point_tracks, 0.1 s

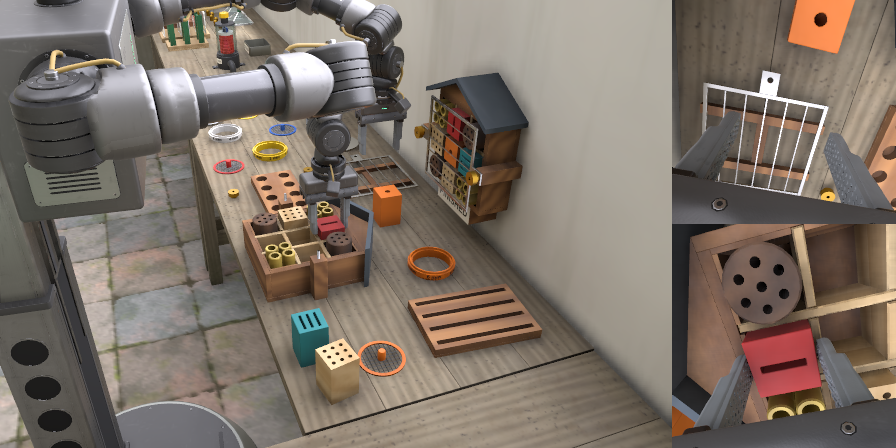R -15 1 1293, 0 84 54, -94 18 -28, 56. L 104 -185 1468, 0 84 54, -96 16 -25, 74. Base. Camera 1585, 0 -84 -54
0: (327.6, 172.9, 1.229)
1: (345.0, 220.1, 1.304)
2: (310.9, 226.8, 1.283)
10: (380.5, 97.7, 1.403)
11: (359.9, 148.1, 1.456)
12: (397.0, 142.9, 1.480)
base: (0.000, 0.000, 0.000)

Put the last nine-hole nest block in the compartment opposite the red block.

0: (327.6, 166.2, 1.221)
1: (347.4, 213.7, 1.298)
2: (308.5, 221.2, 1.273)
10: (380.5, 97.7, 1.403)
11: (359.9, 148.1, 1.457)
12: (397.0, 142.9, 1.480)
